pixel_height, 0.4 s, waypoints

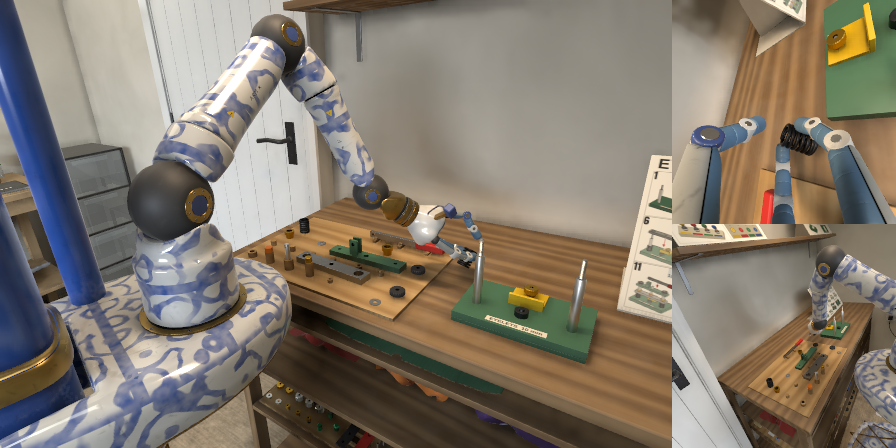R 265 392 790, 83 56 2, -54 81 -22, 35, tips 0 -32 147, 20 11 152, -20 10 151. Base. Camera 464, -2 38 93, 100 6 0

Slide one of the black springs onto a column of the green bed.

R469250062521512478485t500500500i493498498m507499498 B500500500
